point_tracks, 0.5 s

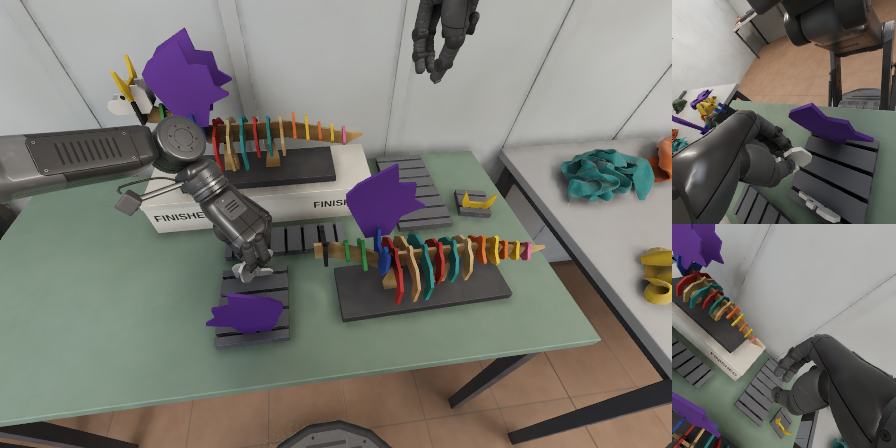R 131 -214 423, -2 61 79, -31 -75 58, 13, tips 15 33 124, 23 61 126, 6 61 126, -10 41 66, -22 39 60. L -153 67 551, 4 68 73, -82 -39 41, 0, tips 15 -39 124, 23 -54 125, 6 -54 125, -10 -41 57, -22 -41 52. Base. Head -8 47. Camera 1400, 0 -66 -75
0: (460.7, -48.6, 0.328)
1: (436.9, 71.7, 0.413)
2: (425.2, 60.7, 0.432)
3: (0.015, 0.033, 0.124)
4: (0.023, 0.061, 0.126)
5: (0.006, 0.061, 0.126)
6: (-0.010, 0.041, 0.066)
7: (-0.022, 0.039, 0.060)
10: (229.5, 213.0, 0.463)
11: (245.1, 258.0, 0.555)
12: (253.2, 263.1, 0.547)
13: (0.015, -0.039, 0.124)
14: (0.023, -0.054, 0.125)
15: (0.006, -0.054, 0.125)
16: (-0.010, -0.041, 0.057)
17: (-0.022, -0.041, 0.052)
base: (0.000, 0.000, 0.000)
head: (-0.138, 0.826)

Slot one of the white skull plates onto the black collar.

0: (460.5, -48.6, 0.328)
1: (436.7, 71.6, 0.413)
2: (425.2, 60.8, 0.432)
3: (0.014, 0.033, 0.125)
7: (-0.021, 0.039, 0.060)
10: (238.0, 203.3, 0.440)
11: (252.9, 252.4, 0.531)
12: (263.8, 254.0, 0.527)
13: (0.018, -0.062, 0.114)
14: (0.021, -0.042, 0.120)
15: (0.005, -0.042, 0.119)
16: (-0.010, -0.042, 0.056)
17: (-0.021, -0.041, 0.051)
head: (-0.139, 0.827)
